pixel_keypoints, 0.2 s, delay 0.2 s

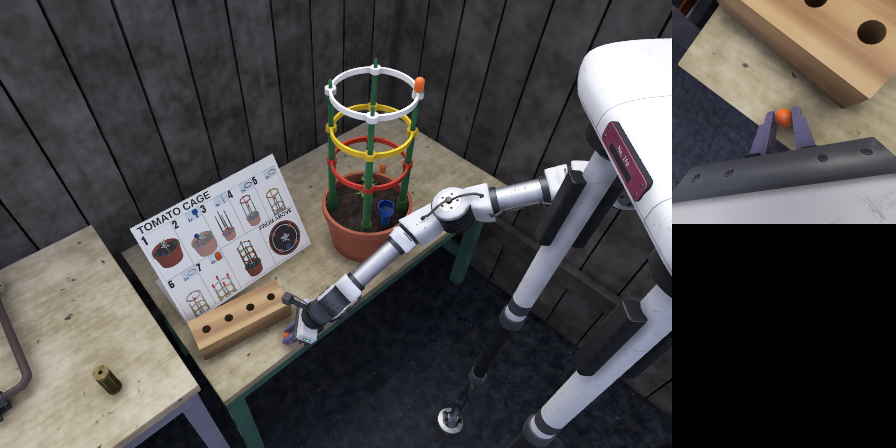R -132 308 1240, -57 53 63, 6 -73 68, 22. Base. Camera 1153, 0 -67 -74

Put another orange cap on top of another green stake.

R476625477451656484452647472 B500500500
